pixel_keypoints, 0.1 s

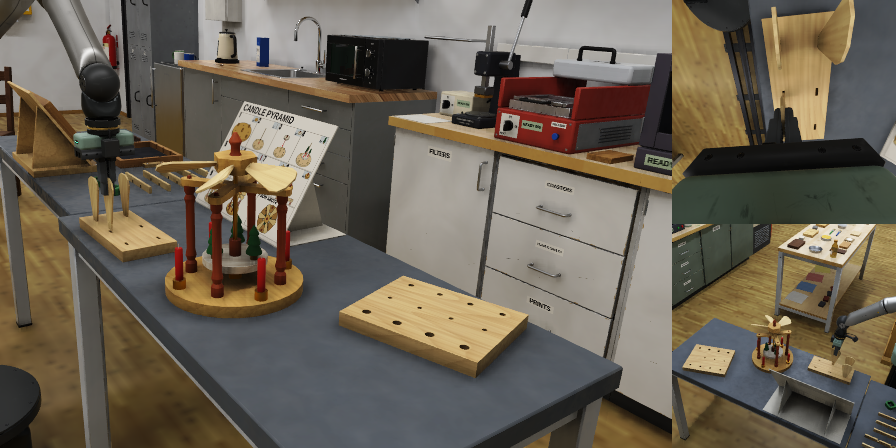R -489 -75 1350, -4 95 31, 77 -17 61, 3. Base. Camera 494, 5 -95 -31

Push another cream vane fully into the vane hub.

R266346495270431496278429493
